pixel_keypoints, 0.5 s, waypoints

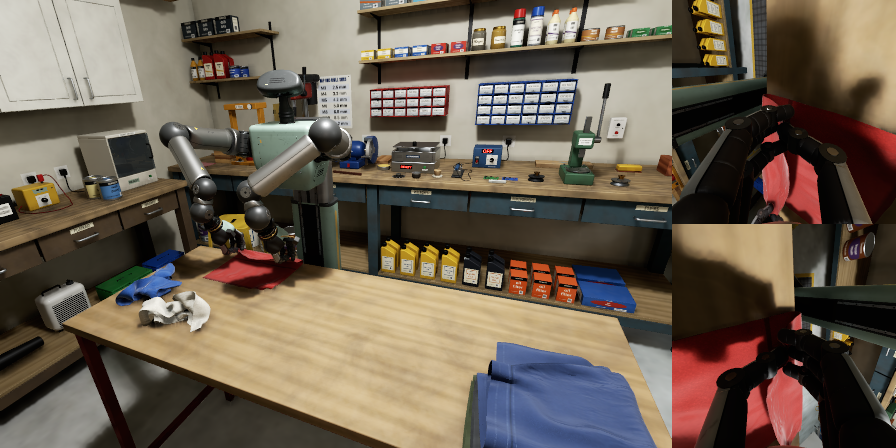R -388 94 1358, 27 57 77, 31 -81 49, 0, tips 0 -5 142, 23 2 144, 0 12 147, -23 4 144. L -173 115 1233, 27 58 77, -33 81 -49, 0, tips 0 1 142, 23 2 144, 0 -14 149, -23 1 144. Base. Camera 1463, -5 -93 -37

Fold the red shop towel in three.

R381518492397545494400534497t500507496i500500500m500490496r500500500 L433534487446562492448554491t500492496i500500500m500516494r500500500
